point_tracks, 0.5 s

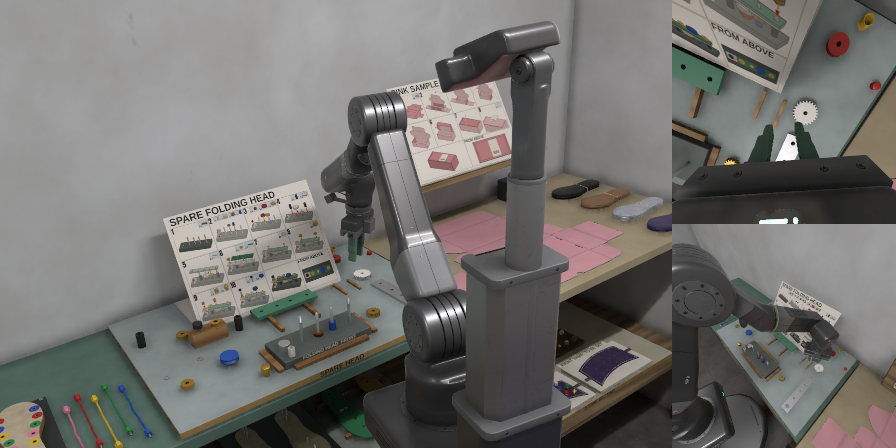R 53 81 1810, -3 90 44, 45 -37 81, 30. Base. Camera 1699, -7 -92 -39
0: (356.9, 212.7, 1.757)
1: (350.7, 256.6, 1.789)
2: (358.6, 249.0, 1.830)
base: (0.000, 0.000, 0.000)

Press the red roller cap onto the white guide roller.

0: (362.4, 200.8, 1.872)
1: (357.3, 242.0, 1.907)
2: (369.2, 236.3, 1.938)
